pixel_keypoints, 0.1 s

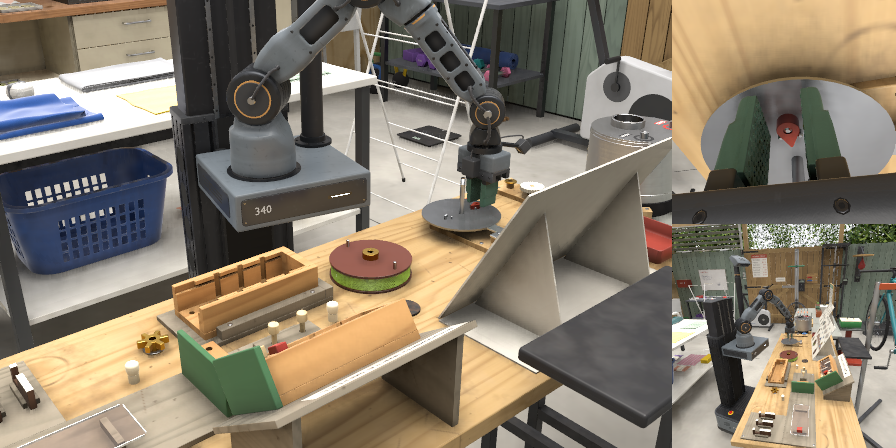R 301 -56 1526, 2 91 41, 62 31 -72, 24. Base. Camera 630, -2 -91 -41

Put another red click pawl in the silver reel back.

R646353504634432503651439505 B500500500
